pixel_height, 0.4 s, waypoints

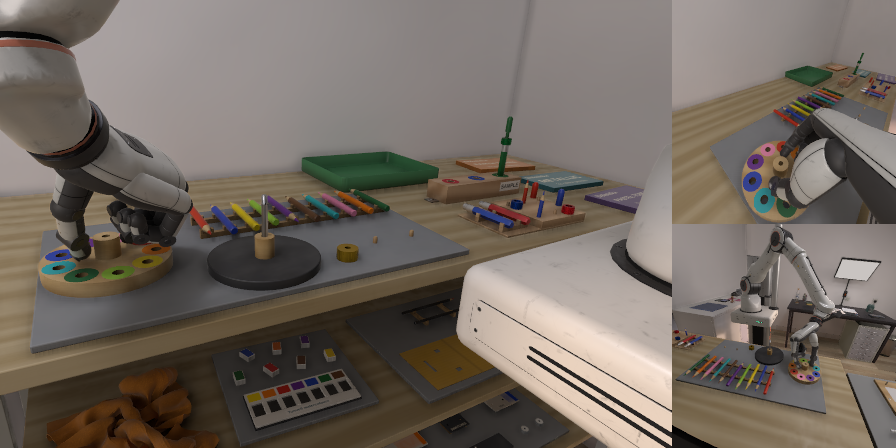R -272 221 512, -42 86 28, 56 0 83, 22, tips 21 36 176, 22 98 178, 9 62 105, -14 57 94, -31 56 84. Base. Camera 273, 2 35 94, 100 -4 0

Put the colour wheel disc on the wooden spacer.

R106237052500500500491t500506501i499492500m500500500r500500500l501500499 B500500500
